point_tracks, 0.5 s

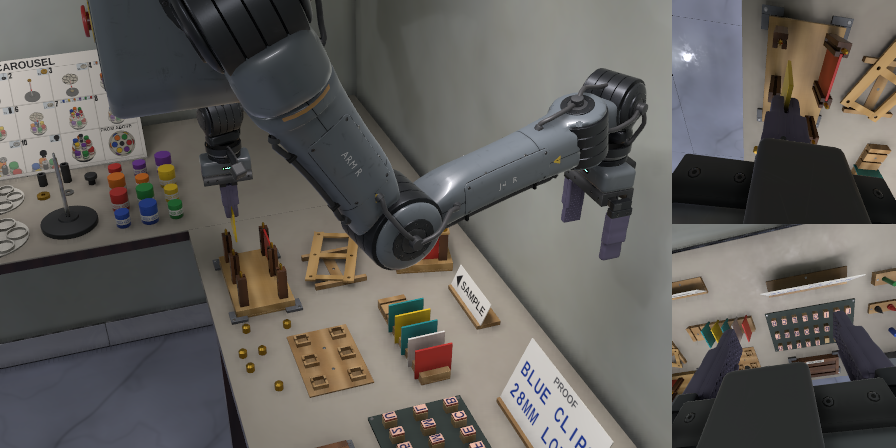R 370 10 1201, 3 84 54, 29 51 -81, 94. L -210 -30 1657, 4 84 55, 97 -16 18, 3. Base. Camera 1035, -3 -84 -54
0: (601.4, 157.3, 1.136)
1: (568.8, 210.7, 1.247)
2: (611.1, 251.3, 1.155)
10: (223.5, 155.4, 1.592)
11: (235.9, 207.2, 1.659)
12: (224.6, 209.0, 1.655)
base: (0.000, 0.000, 0.000)

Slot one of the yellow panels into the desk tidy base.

0: (601.5, 157.2, 1.136)
1: (569.0, 210.6, 1.247)
2: (611.3, 251.2, 1.155)
10: (219.0, 160.8, 1.603)
11: (230.6, 212.0, 1.671)
12: (220.9, 213.8, 1.666)
